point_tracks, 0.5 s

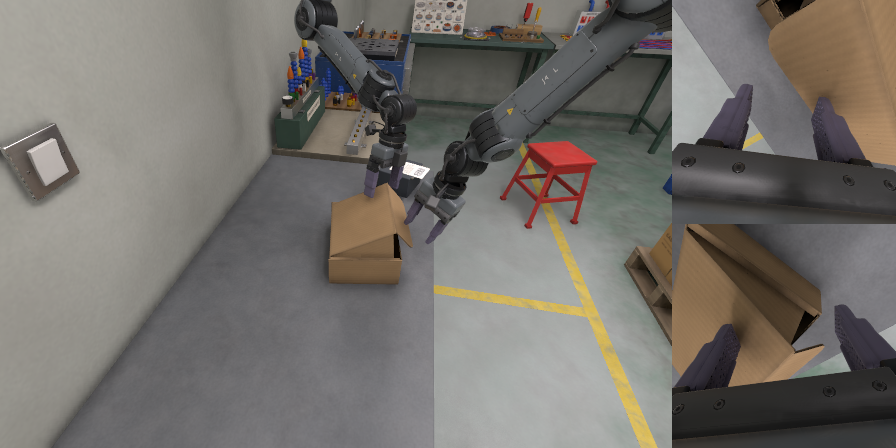R 124 -99 978, -12 85 51, 72 -28 64, 94. L 205 11 876, -29 69 66, -66 -65 39, 60. Base. Camera 671, 0 -78 -62
0: (389.9, 143.9, 0.916)
1: (367.1, 191.3, 0.941)
2: (393.9, 182.1, 1.014)
10: (443.8, 190.3, 0.797)
11: (407.5, 216.9, 0.892)
12: (432.1, 238.4, 0.861)
base: (0.000, 0.000, 0.000)

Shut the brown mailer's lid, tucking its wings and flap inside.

0: (384.8, 138.3, 0.902)
1: (363.6, 187.2, 0.934)
2: (391.0, 175.5, 1.004)
10: (444.3, 180.1, 0.779)
11: (407.4, 208.1, 0.875)
12: (432.2, 229.9, 0.843)
